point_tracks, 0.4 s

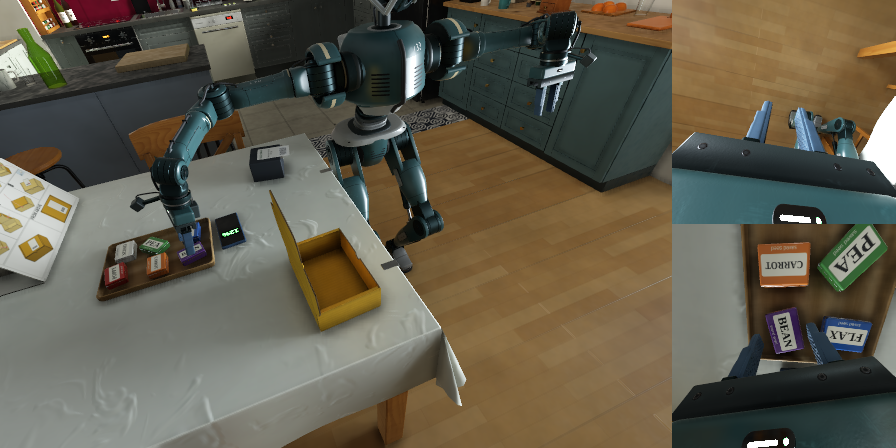R -399 51 875, -8 83 55, -58 -49 65, 61. L 604 -333 951, 15 82 55, -93 31 -20, 33. Base. Camera 1392, -9 -75 -66
0: (176.6, 203.3, 0.808)
1: (189.6, 250.4, 0.848)
2: (181.2, 234.3, 0.901)
10: (552.0, 63.0, 0.886)
11: (535.9, 110.3, 0.946)
12: (550.7, 105.9, 0.957)
base: (0.000, 0.000, 0.000)

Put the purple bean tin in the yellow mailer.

0: (181.6, 213.2, 0.829)
1: (194.2, 258.7, 0.869)
2: (185.5, 242.5, 0.922)
10: (552.0, 63.1, 0.886)
11: (535.9, 110.3, 0.946)
12: (550.7, 106.0, 0.957)
